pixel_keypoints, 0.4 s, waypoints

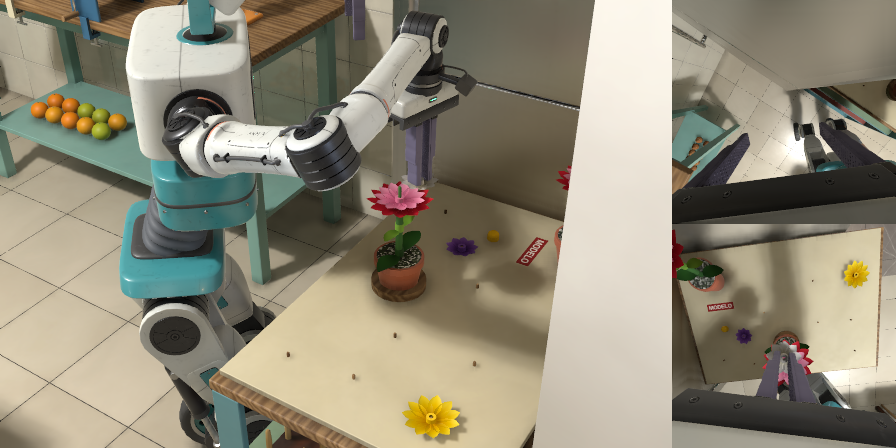R 144 -85 1534, 3 82 57, -76 39 -53, 14. L 40 -437 1926, 3 82 57, 12 56 -82, 128. Base. Camera 1890, -3 -82 -57

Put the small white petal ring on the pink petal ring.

R568330508573418507561427509 L517128500 B500500500
